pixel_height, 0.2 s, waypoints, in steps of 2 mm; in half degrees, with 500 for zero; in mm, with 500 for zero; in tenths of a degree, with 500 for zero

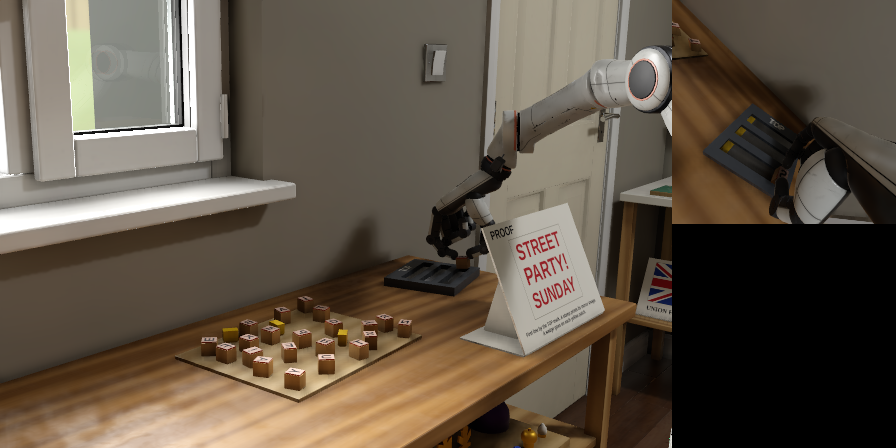R 274 430 1627, 12 99 -9, -88 15 45, 7, tips 24 46 155, 25 85 157, 9 64 89, -15 60 80, -31 60 73. Base. Camera 1218, 0 21 98, 100 -1 0

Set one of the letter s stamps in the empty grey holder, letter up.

R461260392500500500493t501513495i502489495m500500500r500500500l501500500 B500500500
